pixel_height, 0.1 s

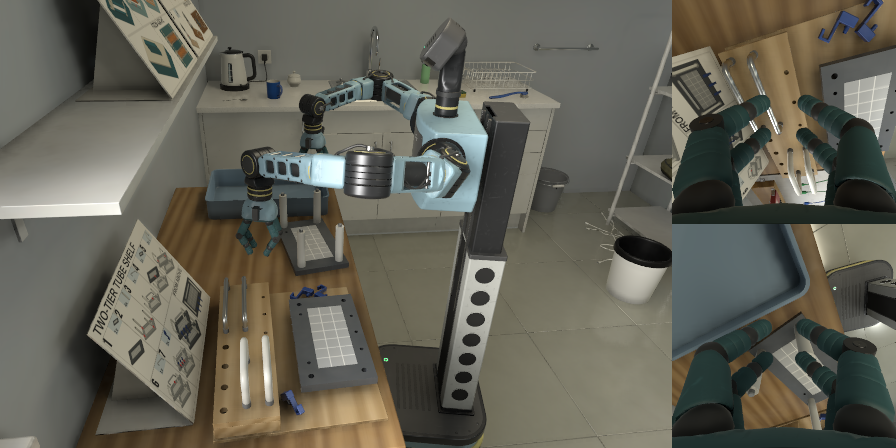R -64 659 1563, 1 100 2, 95 -1 -33, 22, tips 18 -19 131, 19 19 131, -19 19 131, -19 -19 131. L -176 650 1026, -4 99 -10, 99 3 -10, 24, tips 19 20 131, 19 -20 131, -19 -21 131, -19 21 131. Base. Camera 859, 1 49 87, 100 -2 0

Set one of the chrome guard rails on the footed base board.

R312167200498492502501i500500500m500500500r500500499 L242266176511472498499t500500500i500500500m500500500r500500500 B500500500
